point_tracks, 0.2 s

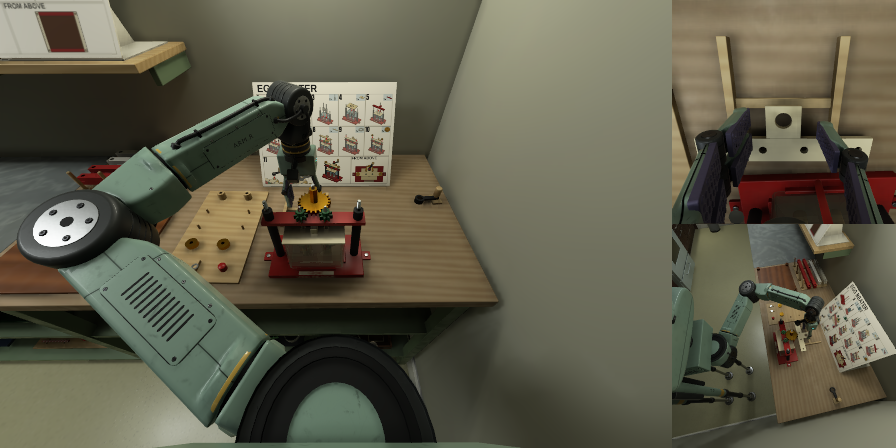R -90 -71 620, 0 67 74, 100 2 -2, 62. Base. Head 0 48. Camera 474, 0 -67 -74
0: (297.2, 159.1, 0.531)
1: (288.0, 196.9, 0.621)
2: (317.3, 197.5, 0.619)
base: (0.000, 0.000, 0.000)
head: (-0.001, 0.839)

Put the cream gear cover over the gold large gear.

0: (297.7, 162.7, 0.538)
1: (288.5, 199.6, 0.628)
2: (317.6, 200.2, 0.627)
head: (0.000, 0.839)
